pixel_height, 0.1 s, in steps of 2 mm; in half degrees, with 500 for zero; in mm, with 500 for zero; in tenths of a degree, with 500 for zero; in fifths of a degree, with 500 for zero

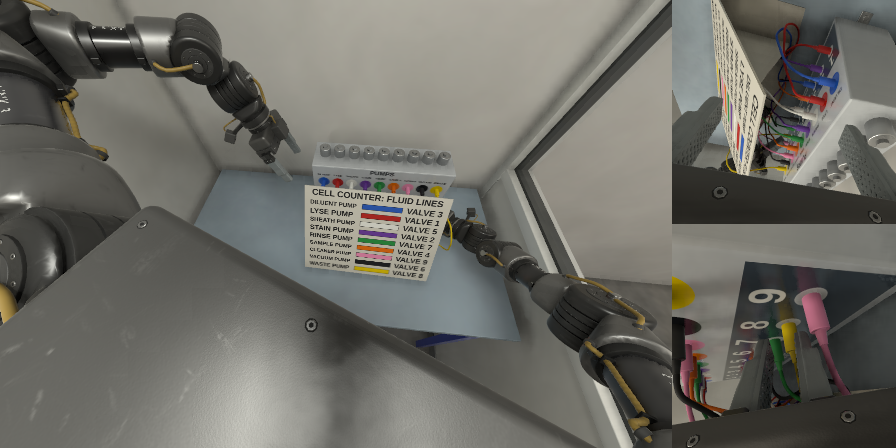R 309 665 469, -57 34 75, 47 88 -5, 20. L -121 430 462, 42 91 -5, 11 0 99, 100. Base. Head 28 58. Camera 1607, 0 85 53, 100 0 0

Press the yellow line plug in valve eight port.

R416211466504507489500 L290161589 B500500500 E500499
